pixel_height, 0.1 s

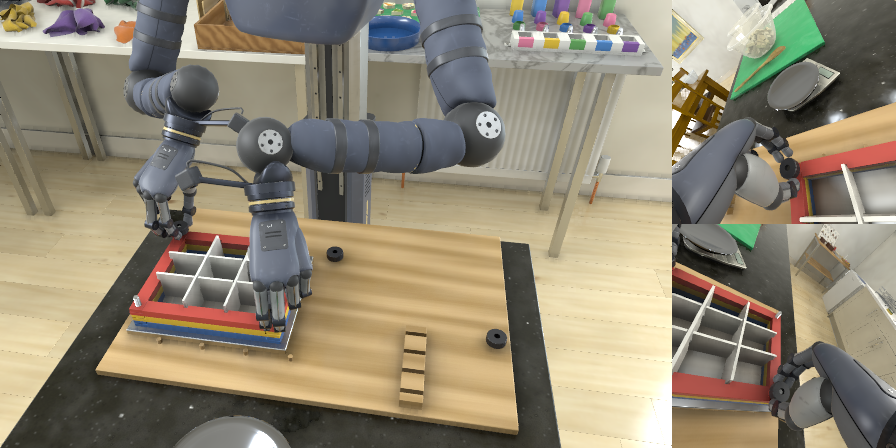R -267 556 701, 1 100 -1, -52 0 -85, 19, tips 16 29 124, 25 63 125, 7 64 125, -10 43 56, -22 42 51. L -96 553 509, 0 100 0, -16 0 99, 28, tips 15 -25 124, 24 -68 125, 6 -68 125, -10 -40 66, -21 -39 59. Base. Camera 635, -1 62 78, 100 2 0

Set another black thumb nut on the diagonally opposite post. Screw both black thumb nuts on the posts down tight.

R177224080500489500501t500498500i500502500m500502500r500500500l501499500 L271309083500502500491t500495500i500505500m500504500r500500500l500500500 B500500500
